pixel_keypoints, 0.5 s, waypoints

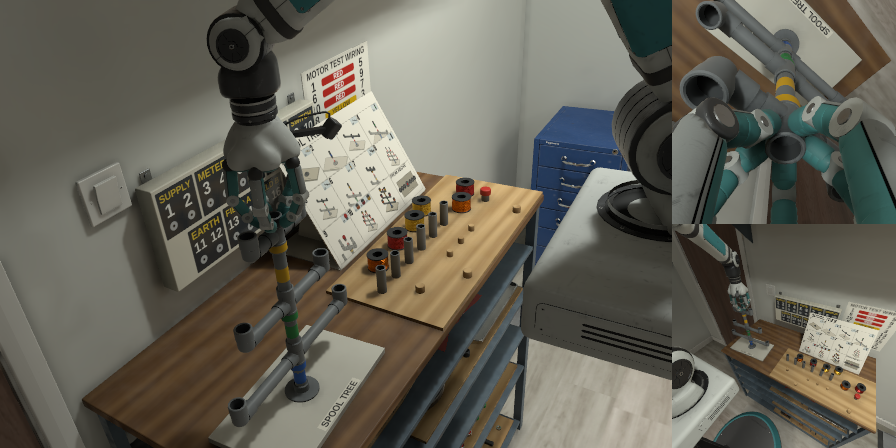R -90 -11 862, 10 86 50, -67 43 -60, 20, tips 0 -17 146, 17 -6 146, 11 15 146, -11 15 146, -17 -5 146. Base. Camera 767, -10 -86 -50

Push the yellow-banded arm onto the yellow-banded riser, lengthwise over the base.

R427397515447503509433515519t500518490i478510485m487477484r514477483l523509484 B500500500
